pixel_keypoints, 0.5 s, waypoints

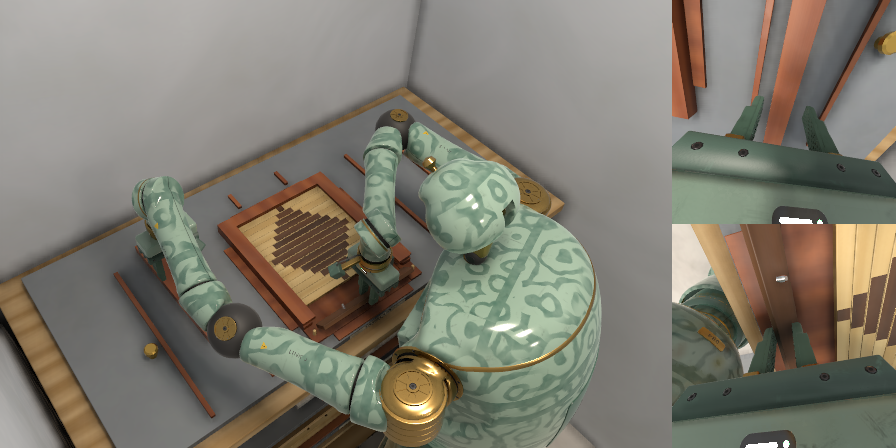R 70 150 1301, -4 64 77, -62 -62 48, 22. L -338 90 1264, -6 66 75, -75 47 -46, 52. Base. Camera 1137, 5 -65 -76

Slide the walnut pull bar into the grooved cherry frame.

R537557502543622497522591507 L330507500 B500500500
